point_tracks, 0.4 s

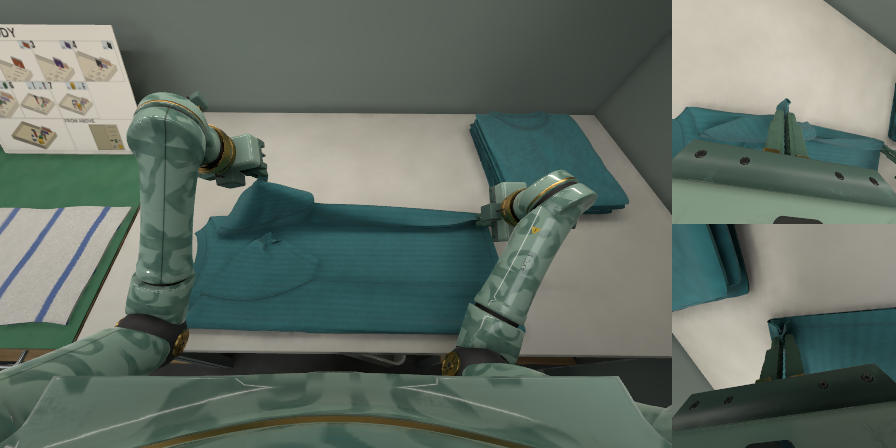R 335 -10 618, 1 12 99, -1 99 -12, 5. L -152 -103 530, 23 2 97, 96 -14 -22, 4. Base. Head 0 58. Camera 1354, 0 -53 -85
0: (516.0, 209.8, 0.499)
1: (481.1, 213.2, 0.620)
2: (481.7, 224.2, 0.617)
10: (217.6, 153.5, 0.414)
11: (263.0, 169.2, 0.528)
12: (252.0, 171.5, 0.533)
base: (0.000, 0.000, 0.000)
head: (0.001, 1.013)

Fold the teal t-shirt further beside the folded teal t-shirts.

0: (516.1, 209.9, 0.499)
1: (481.1, 212.9, 0.620)
2: (481.8, 224.5, 0.616)
10: (219.5, 149.3, 0.420)
11: (264.5, 165.2, 0.534)
12: (252.6, 167.7, 0.540)
